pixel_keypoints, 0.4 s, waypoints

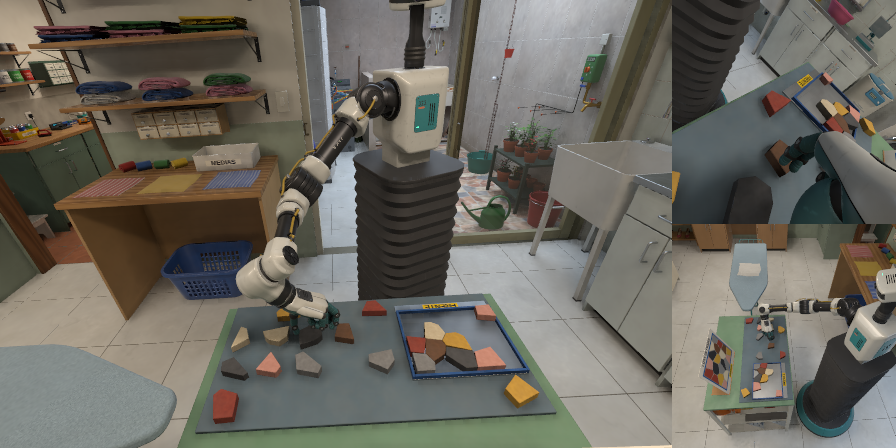R -56 259 779, 6 87 50, 97 -16 18, 74, tips 15 3 124, 23 91 126, 6 91 125, -10 40 66, -21 39 60. Base. Camera 674, -6 -87 -49

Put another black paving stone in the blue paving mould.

R471599499458659500494646500t500500500i500500500m500499500r500500499l500500500 B502504485
